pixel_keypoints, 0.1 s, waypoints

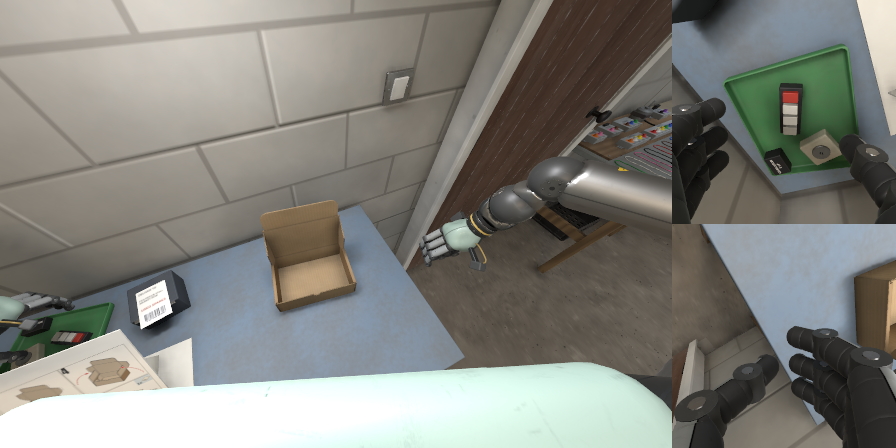R 265 88 622, -38 55 75, -92 -17 -34, 7, tips 0 -13 145, 23 12 146, 0 12 146, -23 12 146. L -684 240 515, -15 52 84, -13 83 -54, 87, tips 0 53 145, 23 -52 147, 0 -52 147, -23 -52 147. Base. Head -3 52. Camera 704, 0 -62 -79

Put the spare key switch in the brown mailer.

R629512498599546502589545498t500500500i500500500m500500500r500500500 L152642565191687558220632535t500490500i500518500m500517500r500517500 B500500500 E499499
